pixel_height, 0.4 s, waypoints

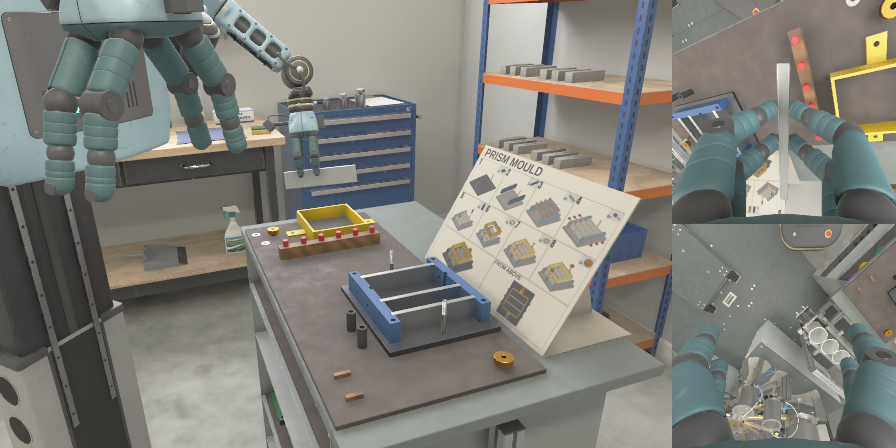R -131 83 361, 0 100 0, 46 0 89, 112, tips 19 -66 131, 19 66 131, -19 66 131, -19 -66 131. L -74 318 1152, 8 97 -23, 0 23 97, 3, tips 19 9 130, 19 -10 131, -19 -10 131, -19 10 131. Base. Camera 539, -1 37 93, 100 3 0

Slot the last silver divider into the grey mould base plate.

R158152456 L331173227511575485497t500477487i500536474m500536473r500466476 B500500500
